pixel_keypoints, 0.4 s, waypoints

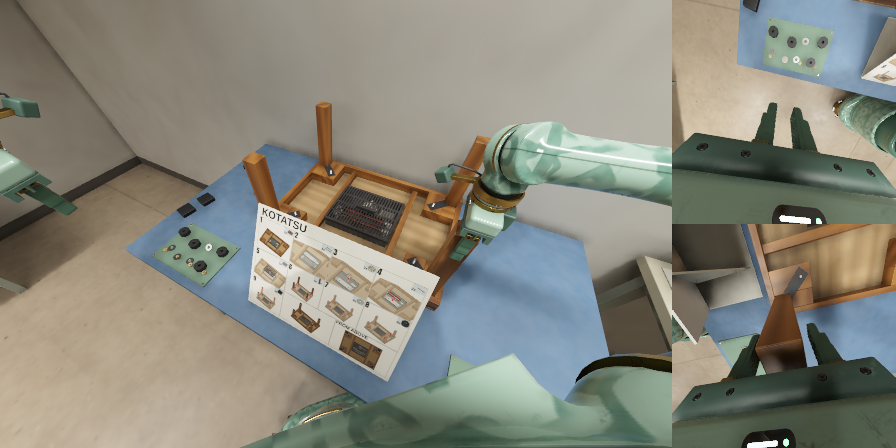R 258 38 468, 0 64 76, 46 -68 57, 62. L -493 -37 399, -10 48 87, 87 47 -16, 21. Base. Head -15 50. Camera 641, 0 -64 -77

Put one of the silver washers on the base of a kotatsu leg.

R659449454624538460628496465 L141392500 B500500500
